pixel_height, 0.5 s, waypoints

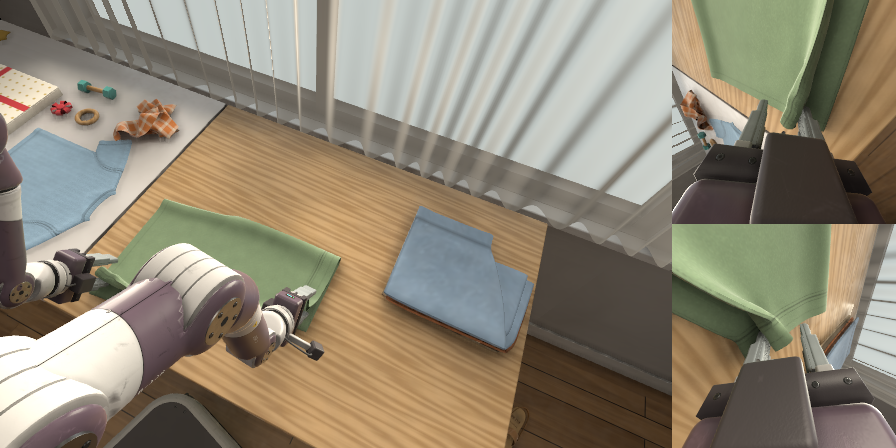R -28 806 325, 35 72 60, 28 -69 66, 45. L -470 806 390, 20 82 53, -36 57 -74, 45. Base. Camera 847, 4 83 55, 100 -5 0

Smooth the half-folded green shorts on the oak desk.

R297311050484500509500 L094277049477500508500 B500500500
